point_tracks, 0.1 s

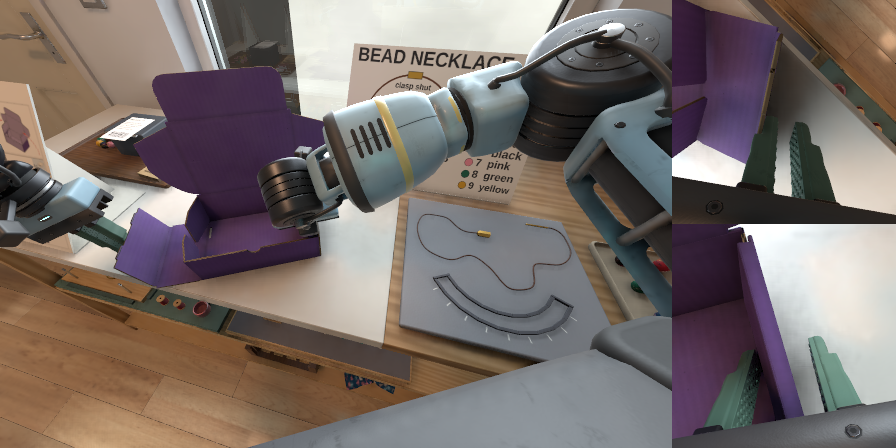R -50 -13 517, 4 13 99, 98 -20 -1, 40. L -378 36 433, 31 58 75, -92 38 9, 12. Base. Head -13 49. Camera 1229, 0 -65 -76
0: (301.9, 206.0, 0.398)
1: (298.1, 219.8, 0.517)
2: (325.5, 214.0, 0.516)
10: (41.8, 199.7, 0.343)
11: (116.7, 246.4, 0.435)
12: (131.7, 239.7, 0.432)
base: (0.000, 0.000, 0.000)
head: (-0.220, 0.860)

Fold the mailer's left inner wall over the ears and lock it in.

0: (302.9, 210.2, 0.407)
1: (299.5, 221.8, 0.527)
2: (326.3, 216.2, 0.525)
10: (57.6, 203.9, 0.353)
11: (130.2, 247.6, 0.445)
12: (144.3, 240.7, 0.441)
